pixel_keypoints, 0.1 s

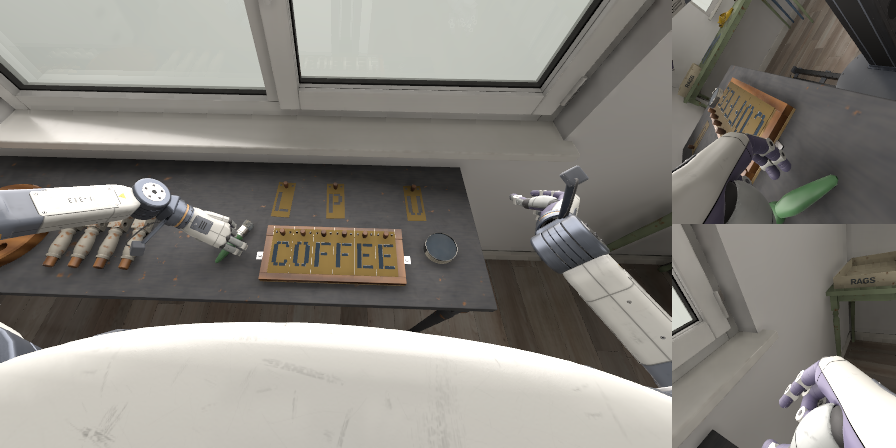R 431 -64 594, -15 -33 93, 98 -17 10, 21, tips 15 22 124, 15 72 125, 6 43 74, -10 40 66, -22 39 60. L -295 56 719, 8 31 95, -93 -32 18, 60, tips 15 -9 124, 24 -84 125, 6 -84 125, -10 -41 61, -22 -40 57. Base. Head 4 60. Camera 1440, 0 -50 -87

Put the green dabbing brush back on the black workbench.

R741479500681459500695454499t500500500i500500500m500500500r500500500l500500499 L361501455373515463402530461t500500501i500500501m500500500r500499503l501501503 B500500500
